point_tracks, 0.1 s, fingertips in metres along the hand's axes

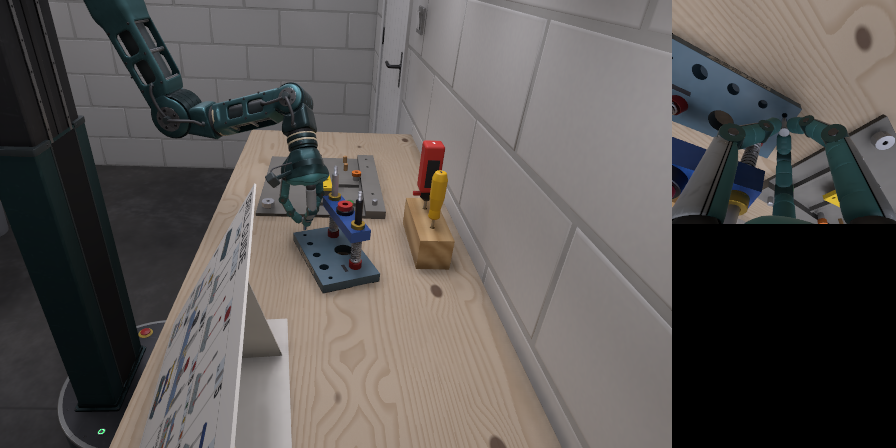R -67 -14 973, -3 86 51, -36 -48 80, 9, tips 0 -12 152, 11 6 152, -11 6 152. Base. Camera 547, 4 -86 -51
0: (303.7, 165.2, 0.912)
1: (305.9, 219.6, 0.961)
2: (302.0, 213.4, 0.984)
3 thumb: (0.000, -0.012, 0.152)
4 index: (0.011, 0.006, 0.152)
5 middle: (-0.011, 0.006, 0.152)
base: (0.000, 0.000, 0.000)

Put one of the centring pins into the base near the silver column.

0: (304.3, 166.4, 0.914)
1: (305.9, 219.7, 0.967)
2: (303.1, 215.4, 0.983)
3 thumb: (0.000, -0.002, 0.147)
4 index: (-0.002, -0.001, 0.145)
5 middle: (0.002, -0.001, 0.145)
